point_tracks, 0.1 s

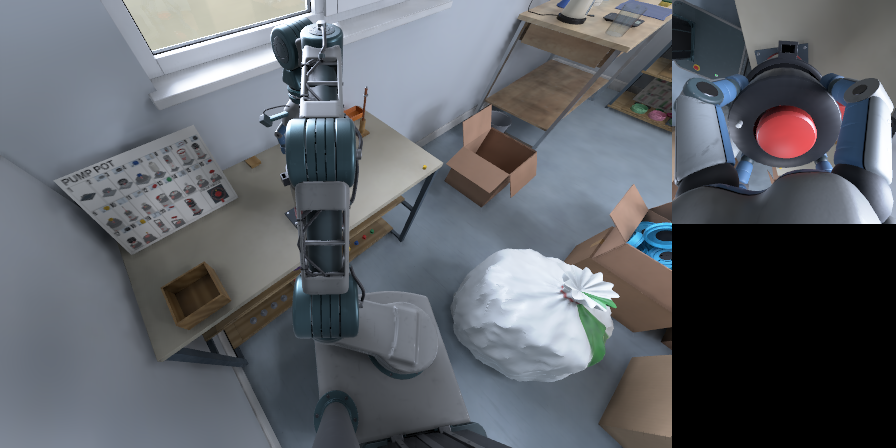R -76 -202 673, 0 54 84, 23 -82 52, 123, tips 0 -71 157, 72 0 158, 0 72 158, -71 0 158. Base. Camera 783, 0 -54 -84
0: (303.4, 112.3, 0.572)
1: (300.6, 169.5, 0.636)
2: (315.3, 135.8, 0.711)
3: (0.000, -0.071, 0.157)
4: (0.072, 0.000, 0.158)
5: (0.000, 0.072, 0.158)
6: (-0.071, 0.000, 0.158)
base: (0.000, 0.000, 0.000)

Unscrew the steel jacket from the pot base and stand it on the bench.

0: (303.5, 112.2, 0.572)
1: (312.6, 167.4, 0.640)
2: (304.5, 137.3, 0.707)
3: (0.000, -0.045, 0.157)
4: (0.033, 0.000, 0.155)
5: (0.000, 0.032, 0.154)
6: (-0.033, 0.000, 0.154)
